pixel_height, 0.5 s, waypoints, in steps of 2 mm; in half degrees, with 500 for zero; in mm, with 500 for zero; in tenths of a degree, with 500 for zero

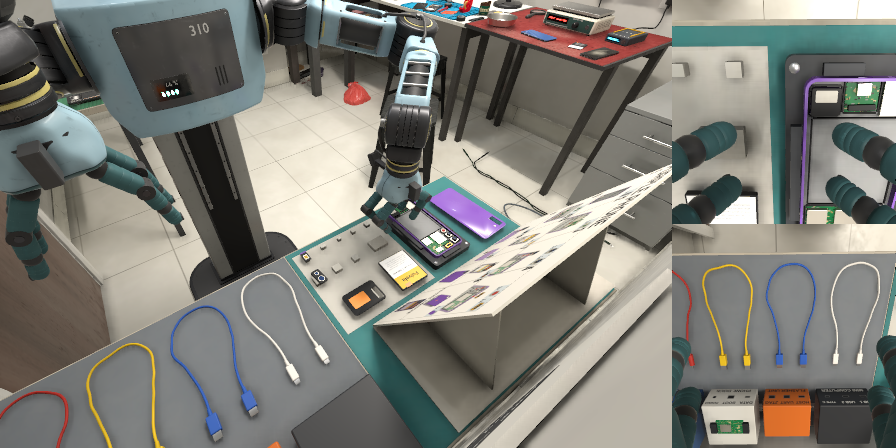R -255 250 246, 0 100 0, 83 0 56, 112, tips 19 -66 131, 19 66 131, -19 66 131, -19 -66 131. L 109 497 495, 0 100 1, 84 0 54, 52, tips 19 34 117, 19 -34 117, -19 -34 117, -19 34 117. Base. Camera 1297, -2 71 70, 100 3 0

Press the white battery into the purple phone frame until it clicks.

R105228523500500500500 L403261398500502500501t500500500i500499501m500498500r500502500 B500500500
